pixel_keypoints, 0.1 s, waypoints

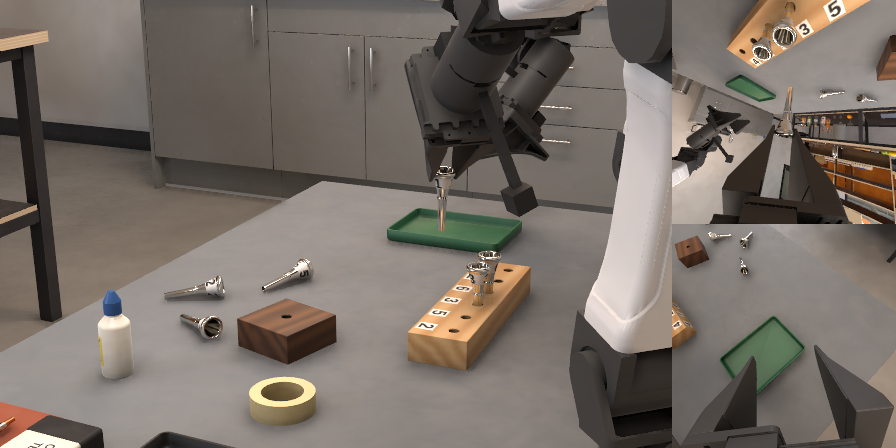R 153 -104 1419, -60 80 -5, -50 -32 80, 75. L 109 -54 1093, -18 39 90, -97 11 -24, 24. Camera 444, -2 -95 -30

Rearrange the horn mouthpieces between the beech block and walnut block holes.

R669272500 L673328513625409516657405512
